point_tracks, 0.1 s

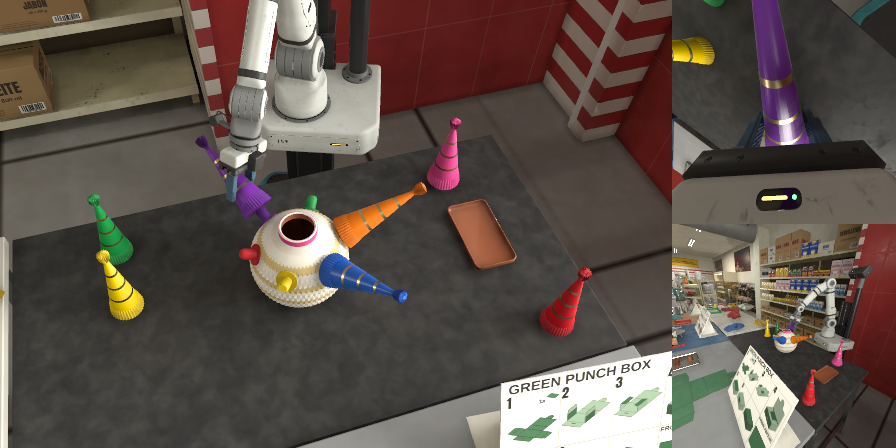R -220 -78 1449, -17 78 60, 51 -45 73, 54. Base. Camera 1290, 1 -61 -79
0: (243.3, 144.1, 1.378)
1: (228.7, 195.8, 1.422)
2: (248.8, 182.6, 1.476)
base: (0.000, 0.000, 0.000)

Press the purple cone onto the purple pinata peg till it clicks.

0: (247.4, 148.9, 1.378)
1: (234.1, 199.5, 1.426)
2: (251.4, 188.0, 1.473)
